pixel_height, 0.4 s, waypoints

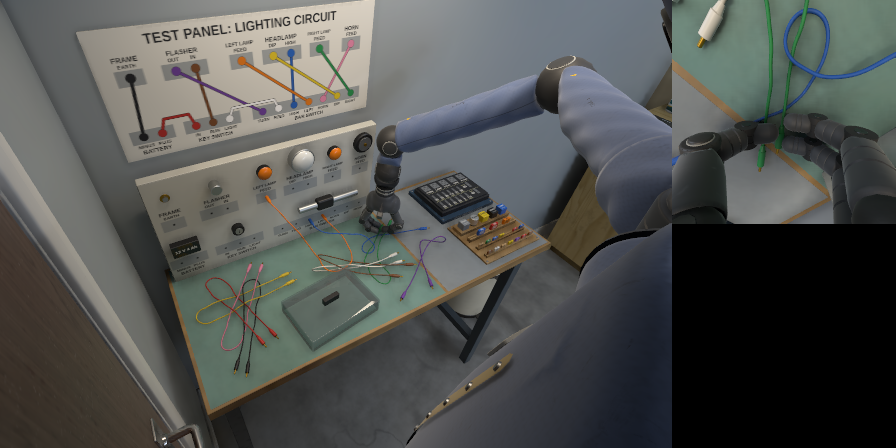R 175 909 962, 1 100 6, -95 -1 30, 4, tips 0 -18 158, 15 9 160, -15 9 161. Base. Camera 912, 2 68 74, 100 -3 0

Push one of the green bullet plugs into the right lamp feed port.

R379230000500500500498t500501500i500497500m500501499 B500500500
